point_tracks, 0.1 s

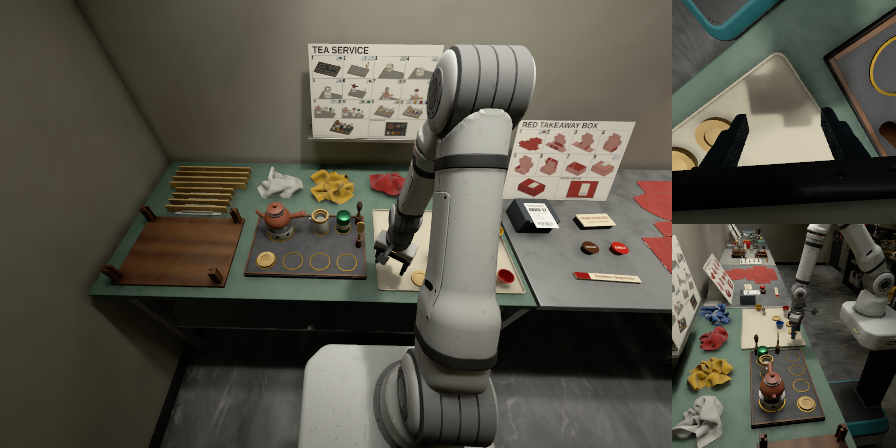R 167 127 842, -1 64 77, -85 -41 32, 71. Base. Camera 806, 0 -63 -78
0: (396.3, 241.3, 0.749)
1: (402.8, 270.9, 0.827)
2: (375.8, 257.4, 0.857)
base: (0.000, 0.000, 0.000)

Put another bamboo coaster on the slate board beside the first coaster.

0: (414.6, 244.4, 0.749)
1: (419.7, 273.8, 0.827)
2: (392.0, 260.2, 0.857)
